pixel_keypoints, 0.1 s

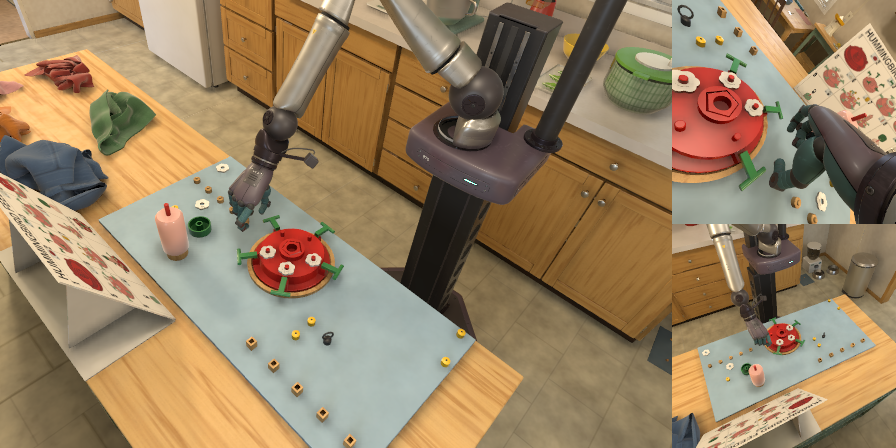R -193 -6 1066, -15 70 70, -46 58 -67, 30, tips 16 16 107, 16 78 108, 6 44 74, -10 40 66, -21 39 59. Base. Camera 843, 9 -70 -71

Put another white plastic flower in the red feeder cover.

R409410549414460544402477547t500500500i500500499m500500500r500500500l500501500 B500500500
